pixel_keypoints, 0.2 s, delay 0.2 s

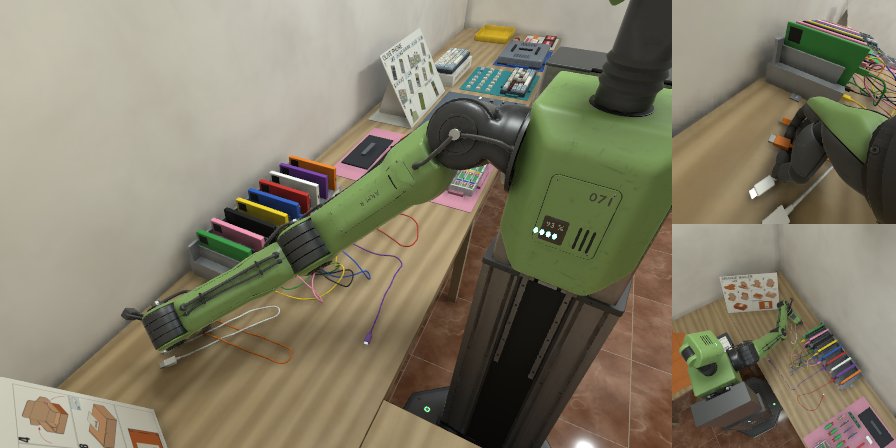R -333 243 972, -30 67 68, 36 -58 73, 12, tips 17 27 107, 18 65 108, 6 43 74, -10 40 66. Base. Camera 789, -2 -78 -63

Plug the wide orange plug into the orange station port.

R358618506349671502359652507t501500500i499503500m500500499r500500500 B500500500
